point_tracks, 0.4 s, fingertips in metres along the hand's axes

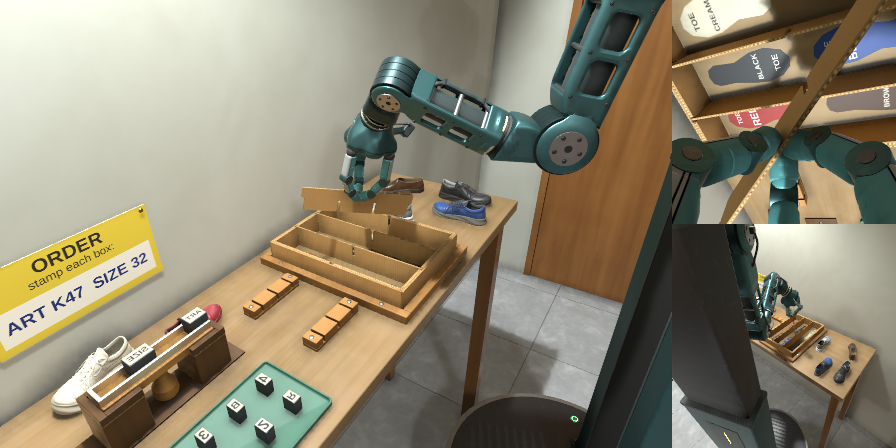R 45 -59 861, -16 82 54, 13 56 -82, 0, tips 0 -11 152, 6 4 151, -6 4 152. Base. Camera 1356, -6 -87 -49
0: (370.8, 133.8, 0.796)
1: (357.3, 189.5, 0.869)
2: (359.1, 194.8, 0.853)
3 thumb: (0.000, -0.011, 0.152)
4 index: (0.006, 0.004, 0.151)
5 middle: (-0.006, 0.004, 0.152)
base: (0.000, 0.000, 0.000)

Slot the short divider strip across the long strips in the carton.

0: (361.5, 146.5, 0.827)
1: (359.5, 202.8, 0.893)
2: (366.3, 206.1, 0.880)
3 thumb: (-0.001, 0.002, 0.145)
4 index: (-0.010, -0.002, 0.140)
5 middle: (0.007, -0.001, 0.145)
